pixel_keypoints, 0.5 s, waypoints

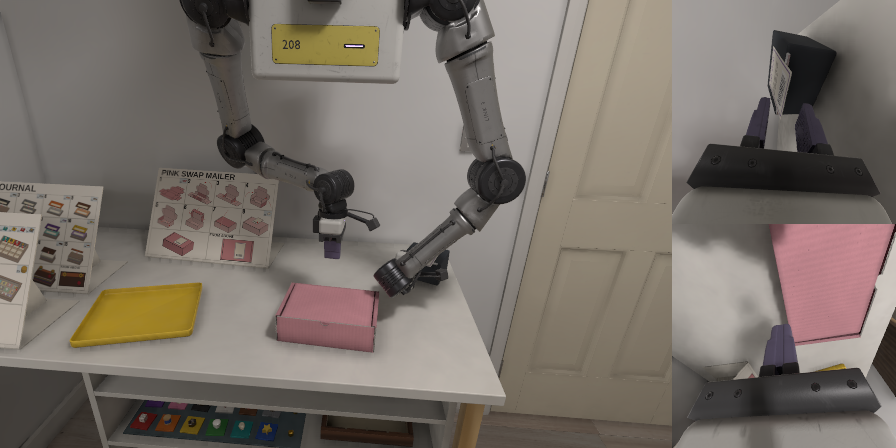R -9 73 965, -2 93 38, -15 37 -92, 0. L 220 117 1091, 47 -8 88, -14 98 17, 34. Base. Camera 1401, 3 -93 -38

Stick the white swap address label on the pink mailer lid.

R497475500496538504495545496 L568567525578569523581542523 B500500500
